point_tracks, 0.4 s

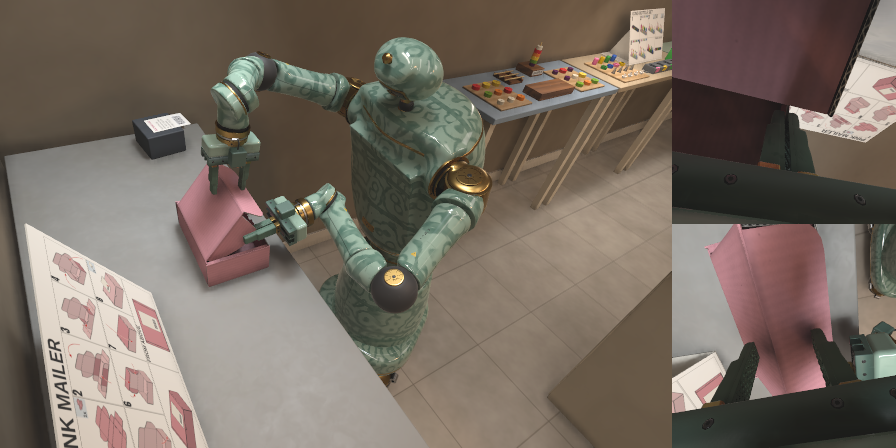R -240 -85 942, -22 76 61, 82 -19 53, 55. L -194 27 932, -83 38 -41, 56 64 -53, 2. Base. Camera 1636, 13 -73 -67
0: (230.9, 137.2, 0.868)
1: (210.5, 187.1, 0.922)
2: (242.7, 182.4, 0.962)
10: (294.1, 215.2, 0.981)
11: (249.0, 238.8, 0.926)
12: (244.5, 232.2, 0.938)
base: (0.000, 0.000, 0.000)

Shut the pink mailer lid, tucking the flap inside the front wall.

0: (225.1, 147.3, 0.876)
1: (205.9, 196.4, 0.930)
2: (238.0, 190.9, 0.970)
10: (293.9, 214.8, 0.980)
11: (248.6, 238.2, 0.926)
12: (244.5, 232.3, 0.936)
